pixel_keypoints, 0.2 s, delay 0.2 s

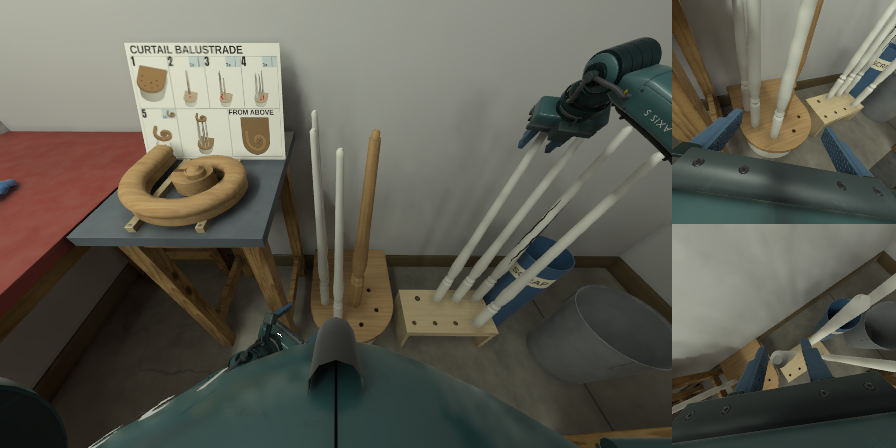R 476 -189 557, 21 25 95, 92 28 -27, 46. L -93 275 678, 50 -19 85, 82 42 -39, 110. Base. Head 0 46. Camera 1037, 0 -70 -72

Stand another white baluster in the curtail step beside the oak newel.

R736327500692379489703381511 L437679500 B500500500
